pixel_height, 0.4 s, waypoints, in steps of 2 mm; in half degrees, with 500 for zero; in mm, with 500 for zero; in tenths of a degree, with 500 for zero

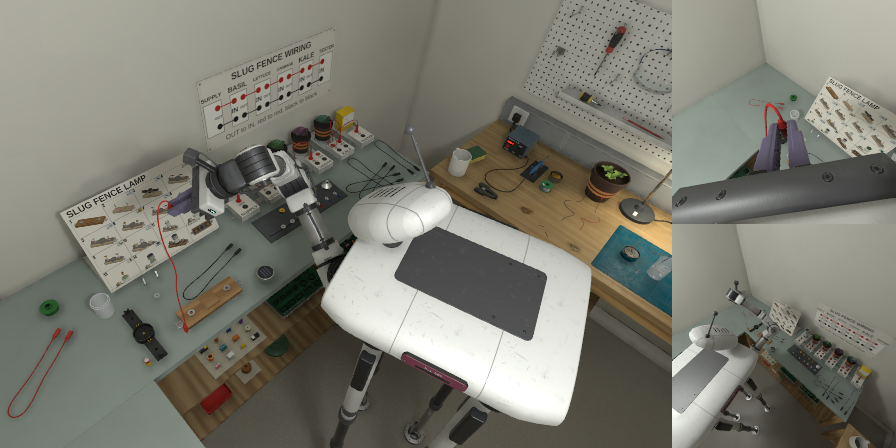R -282 742 657, -80 60 -2, -15 -17 97, 10. Base. Camera 2166, 7 76 65, 100 -9 0

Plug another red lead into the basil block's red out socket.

R207161721480520508490
